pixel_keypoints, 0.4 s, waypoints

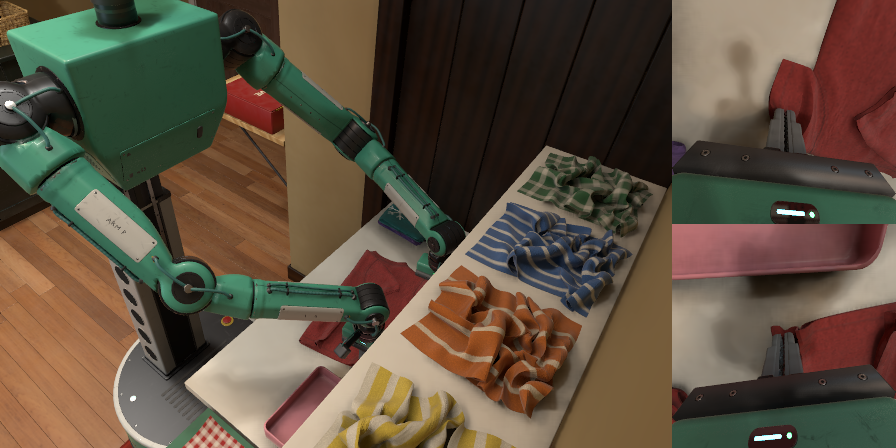R 72 329 1168, 0 77 64, -86 -33 39, 3. L 263 194 1312, 0 77 64, -86 -33 39, 2. Base. Camera 1812, 3 -75 -66

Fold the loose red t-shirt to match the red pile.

R525651498532705494521696497 L594543497585591497596596494 B500500500
